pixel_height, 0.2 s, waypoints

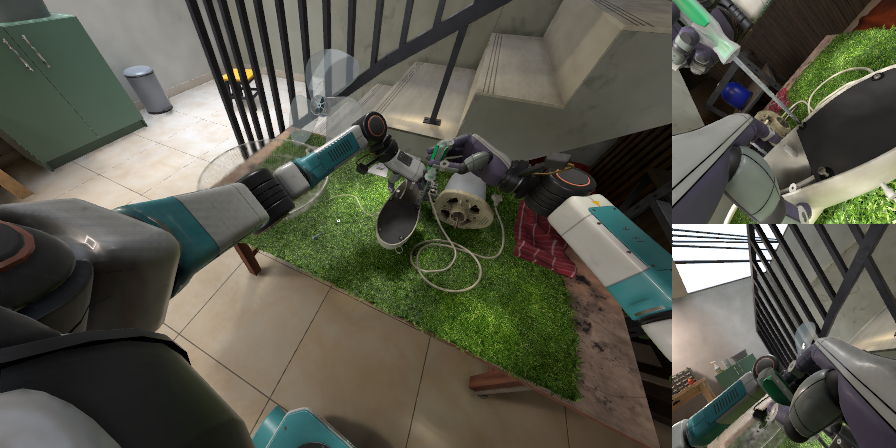R 205 273 407, -98 21 5, -1 -26 97, 10, tips 16 32 121, 22 60 122, 5 55 121, -13 55 118, -27 56 107. L 211 450 486, 23 97 8, -89 18 42, 71, tips 15 -7 122, 21 -96 121, 4 -89 123, -13 -87 119, -28 -88 105. Camera 544, 0 77 64, 100 0 0

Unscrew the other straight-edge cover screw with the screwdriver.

R434157269502521504490t500528486i499488496m500492496r501495499l500500500 L407193093500500500485t500486499i499505501m500507500r501501500l500500500
